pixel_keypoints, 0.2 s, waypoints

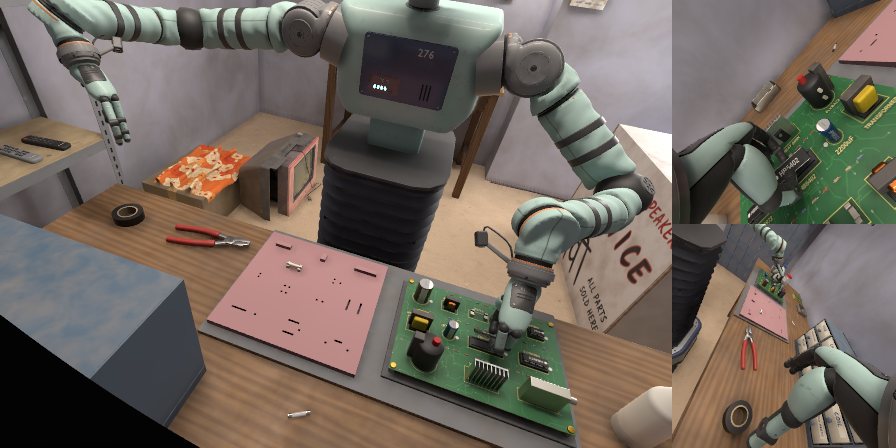R -432 -188 681, -11 77 63, 65 53 -54, 81, tips 13 -10 103, 18 89 104, 3 90 105. L 256 192 569, -11 78 62, 31 -57 76, 5, tips 15 -25 91, 16 -48 92, 6 -37 55. Camera 525, 11 -78 -62

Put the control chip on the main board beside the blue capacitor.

R260259501273342501289371500t500500500m500500500 L685605506653668502653682509t500498498i500503498m500500501
